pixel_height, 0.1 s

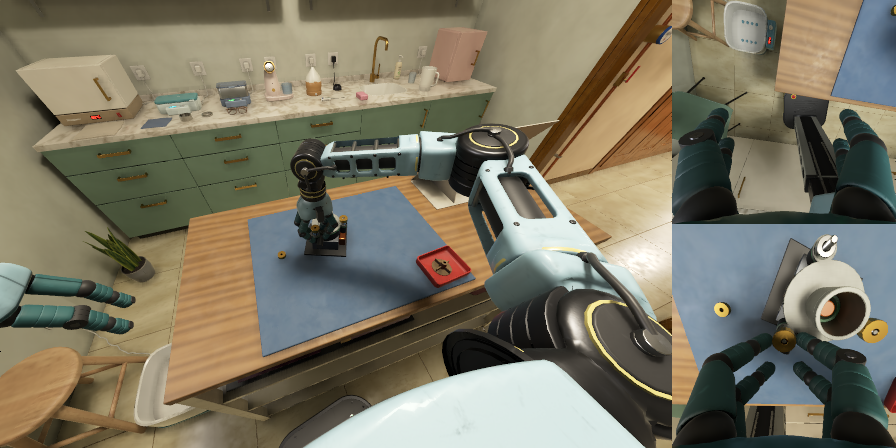R -52 462 405, 0 100 1, 93 0 36, 23, tips 18 -19 131, 19 20 132, -19 18 131, -19 -18 131. L -329 283 82, 0 100 0, 88 0 47, 112, tips 19 66 131, 19 -66 131, -19 -66 131, -19 66 131. Base. Head -28 47. Camera 578, 0 73 69, 100 0 0

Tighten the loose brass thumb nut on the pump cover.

R316231117500502500496t500503500i500499500m500496500r500504500 L052338296 B500500500 E501500
